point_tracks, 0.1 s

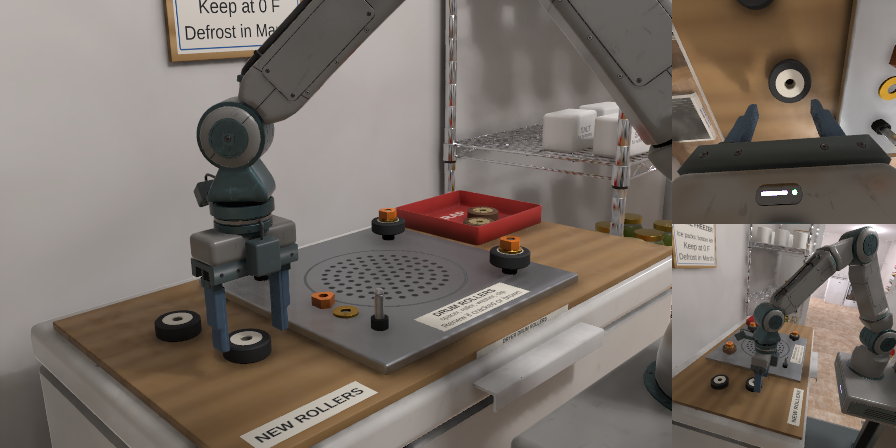R -96 119 779, 3 96 28, 75 -21 62, 70. Camera 381, -4 -96 -27
0: (242.7, 226.3, 0.745)
1: (216.1, 339.9, 0.750)
2: (281.8, 316.0, 0.807)

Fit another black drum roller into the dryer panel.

0: (237.9, 222.0, 0.764)
1: (212.0, 332.8, 0.770)
2: (276.4, 310.0, 0.826)
